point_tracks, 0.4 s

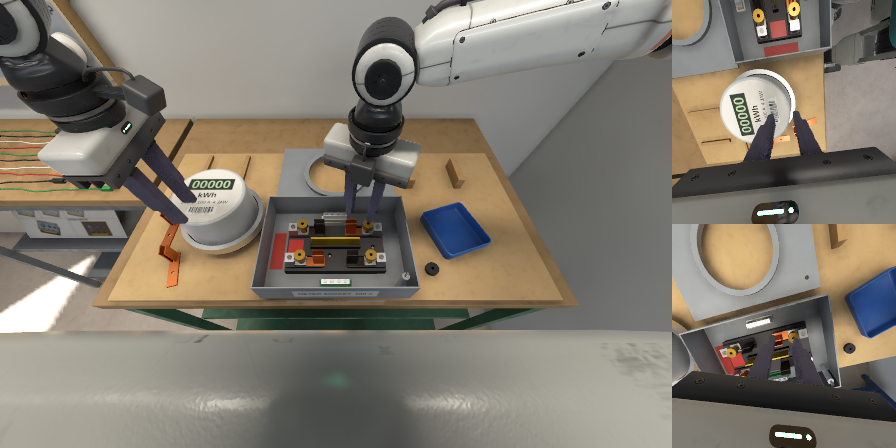R 49 -26 447, 0 53 85, 92 33 -20, 32. L -266 -30 387, 0 54 84, 0 84 -54, 34. Base. Head 0 57. Camera 474, 0 -54 -84
0: (367.2, 165.0, 0.346)
1: (347.6, 205.9, 0.453)
2: (372.1, 214.2, 0.442)
10: (126.2, 149.0, 0.286)
11: (174.9, 218.5, 0.373)
12: (186.4, 193.6, 0.402)
base: (0.000, 0.000, 0.000)
head: (-0.001, 1.002)

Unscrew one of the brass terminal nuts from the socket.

0: (382.3, 199.3, 0.312)
1: (363.5, 229.4, 0.426)
2: (378.8, 251.3, 0.401)
10: (126.2, 148.9, 0.286)
11: (174.9, 218.5, 0.373)
12: (186.3, 193.6, 0.402)
head: (-0.002, 1.000)
